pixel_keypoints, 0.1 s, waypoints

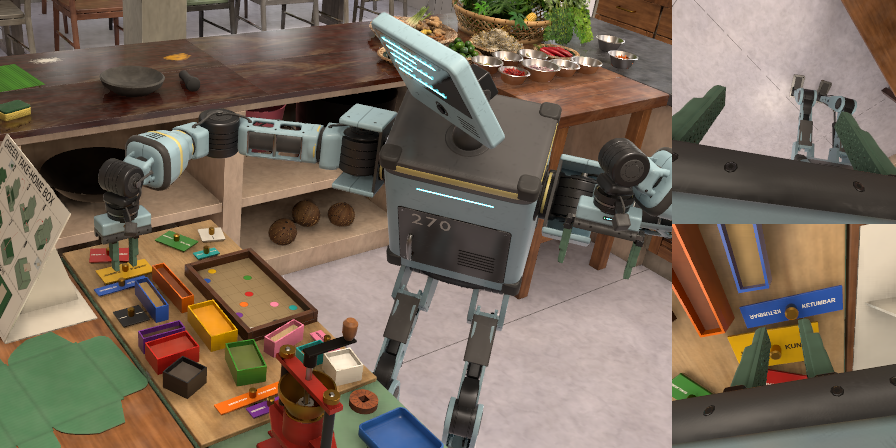R -466 84 1836, -10 86 50, -80 23 -56, 30. L 485 74 1567, -10 87 47, -94 -24 25, 110. Base. Camera 1875, 9 -87 -48

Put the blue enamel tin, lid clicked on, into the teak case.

R287493500299558500278567500 L771474499721544500791570500 B500500500
